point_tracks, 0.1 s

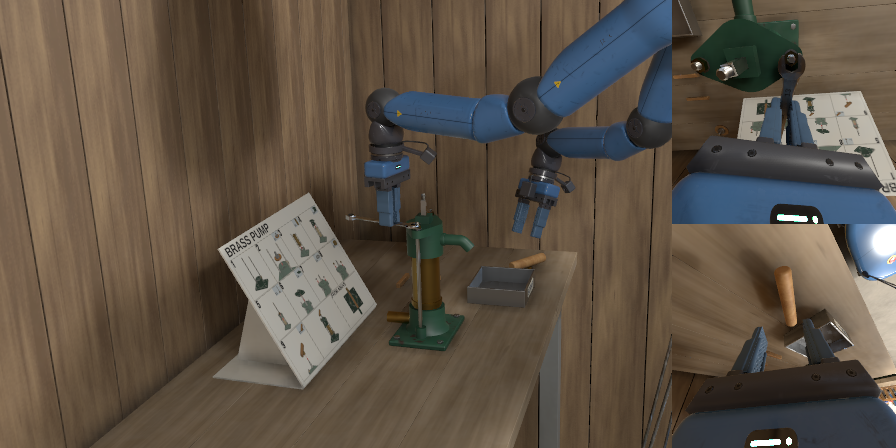R 471 16 2077, -26 96 5, 55 19 -81, 51. L 107 -11 1689, 6 96 27, -58 25 -77, 13. Base. Camera 1497, -6 -96 -27
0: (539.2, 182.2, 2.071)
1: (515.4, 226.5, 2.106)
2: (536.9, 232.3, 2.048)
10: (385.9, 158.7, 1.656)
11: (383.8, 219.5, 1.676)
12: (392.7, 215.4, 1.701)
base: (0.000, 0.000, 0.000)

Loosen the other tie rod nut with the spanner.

0: (539.3, 182.3, 2.071)
1: (515.5, 226.5, 2.107)
2: (537.0, 232.3, 2.049)
10: (386.2, 159.1, 1.652)
11: (386.0, 219.3, 1.676)
12: (391.1, 216.7, 1.692)
